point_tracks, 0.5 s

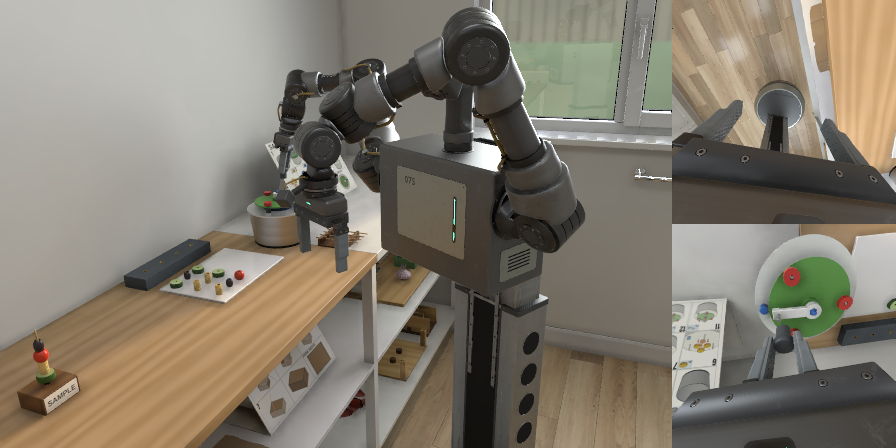R -173 -183 2018, -19 92 34, -29 28 -92, 26. L -25 57 1133, 4 94 35, -57 -26 78, 110. Base. Camera 743, -4 -94 -34
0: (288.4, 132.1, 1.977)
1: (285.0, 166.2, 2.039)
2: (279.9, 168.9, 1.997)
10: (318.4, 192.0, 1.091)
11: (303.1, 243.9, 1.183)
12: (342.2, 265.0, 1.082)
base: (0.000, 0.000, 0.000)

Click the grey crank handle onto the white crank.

0: (291.1, 135.3, 1.983)
1: (286.3, 169.9, 2.033)
2: (284.0, 171.2, 2.014)
10: (317.9, 192.2, 1.091)
11: (302.6, 244.1, 1.183)
12: (341.7, 265.1, 1.082)
